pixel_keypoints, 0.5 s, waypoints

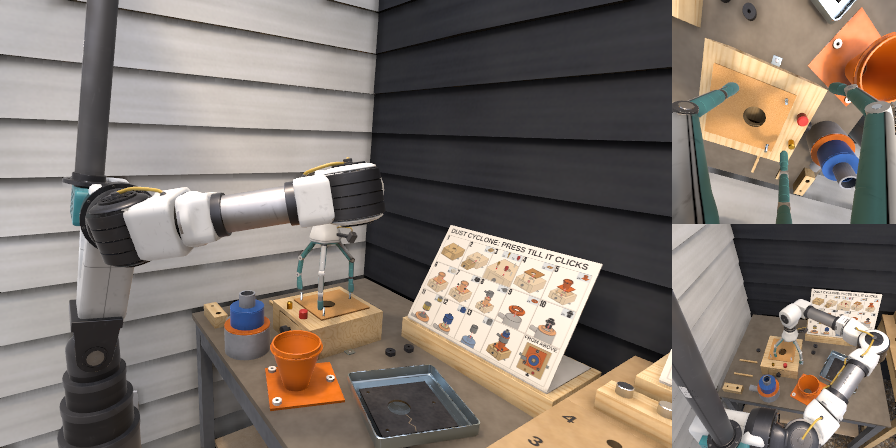R -33 186 1102, -4 97 22, -90 6 -43, 150, tips 0 -81 199, 70 41 200, -71 41 199. Base. Camera 579, 4 -98 -22

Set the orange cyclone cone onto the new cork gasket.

R462579325485634370434676282t500501500i501500500m501500500 B500500500
